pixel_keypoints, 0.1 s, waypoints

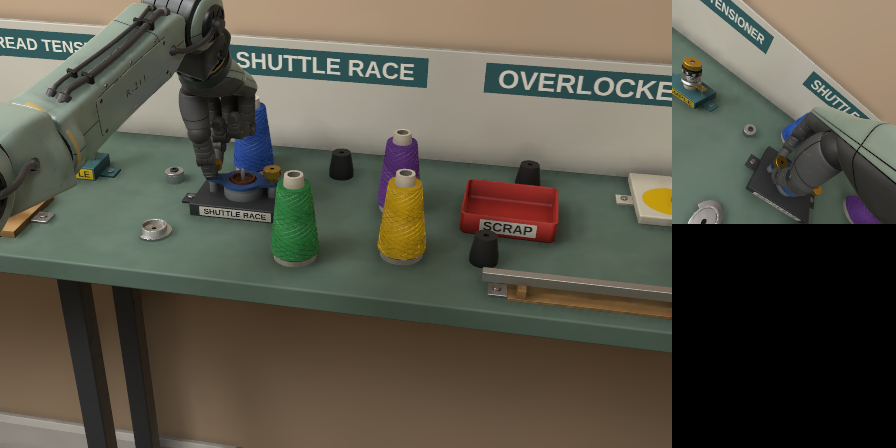R -160 -84 1108, -1 87 50, 19 -49 85, 5, tips 19 39 148, 22 73 150, 8 51 86, -14 48 76. Camera 546, 1 -87 -50

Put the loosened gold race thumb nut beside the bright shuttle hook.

R372269498375404500380395496t502516495i502485495m500500494r500501496
